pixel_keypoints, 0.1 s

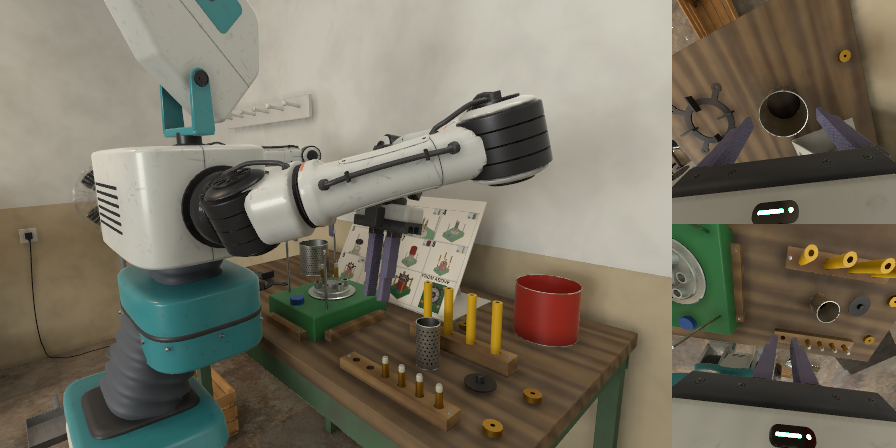R 76 126 733, -13 99 6, 64 13 -76, 24. L -74 36 1297, 3 98 19, 91 -11 40, 118. Base. Camera 398, -3 -98 -18

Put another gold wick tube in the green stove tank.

R554531438536626438554637435 L475461500496511500457519500 B500500500
